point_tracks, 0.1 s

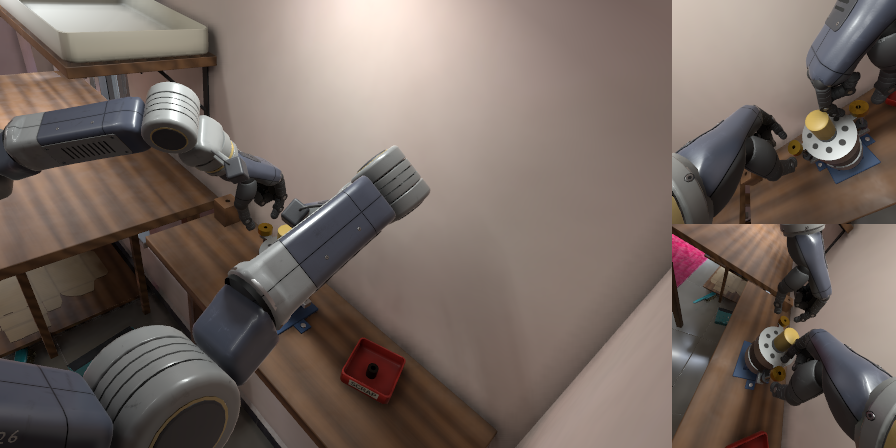R -40 59 644, -16 80 58, -49 -58 66, 21, tips 15 22 124, 15 72 125, 6 43 75, -10 40 66, -21 39 60. L -126 -11 703, -5 78 63, -74 39 -55, 20, tips 15 -23 124, 15 -71 125, 7 -44 75, -10 -40 66, -21 -39 60. Base. Camera 587, 16 -80 -59
0: (320.1, 196.8, 0.574)
1: (315.6, 268.7, 0.631)
2: (304.0, 252.1, 0.658)
3: (0.015, 0.022, 0.124)
4: (0.015, 0.072, 0.125)
5: (0.006, 0.043, 0.075)
6: (-0.010, 0.040, 0.066)
7: (-0.021, 0.039, 0.060)
10: (257.2, 155.4, 0.628)
11: (252.0, 221.3, 0.692)
12: (271.2, 212.4, 0.714)
13: (0.015, -0.023, 0.124)
14: (0.015, -0.071, 0.125)
15: (0.007, -0.044, 0.075)
16: (-0.010, -0.040, 0.066)
17: (-0.021, -0.039, 0.060)
base: (0.000, 0.000, 0.000)

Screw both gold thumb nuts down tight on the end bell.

0: (319.0, 201.6, 0.578)
1: (314.7, 272.5, 0.635)
2: (303.2, 255.8, 0.662)
4: (0.014, 0.072, 0.125)
6: (-0.011, 0.040, 0.066)
10: (263.3, 156.1, 0.628)
11: (254.2, 223.0, 0.688)
12: (272.2, 212.9, 0.715)
13: (0.014, -0.022, 0.124)
14: (0.015, -0.073, 0.125)
16: (-0.010, -0.040, 0.067)
17: (-0.021, -0.040, 0.059)
